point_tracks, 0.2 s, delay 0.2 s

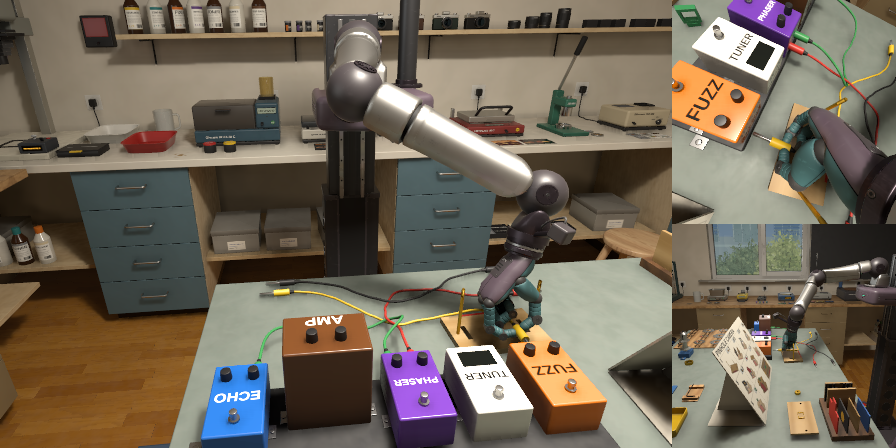R 304 185 712, 39 91 13, -92 38 11, 0, tips 17 35 105, 19 57 108, 7 45 63, -10 42 56, -22 42 51. Base. Camera 499, -1 -91 -41
0: (494.0, 269.8, 0.697)
1: (524.6, 332.8, 0.711)
2: (512.7, 337.1, 0.713)
3: (0.017, 0.035, 0.105)
4: (0.019, 0.057, 0.108)
5: (0.007, 0.045, 0.063)
6: (-0.010, 0.042, 0.056)
7: (-0.022, 0.042, 0.051)
base: (0.000, 0.000, 0.000)

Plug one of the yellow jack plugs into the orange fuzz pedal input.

0: (498.7, 273.3, 0.686)
1: (529.4, 337.6, 0.700)
2: (517.4, 341.6, 0.702)
3: (0.021, 0.058, 0.091)
4: (0.024, 0.034, 0.090)
6: (-0.010, 0.043, 0.056)
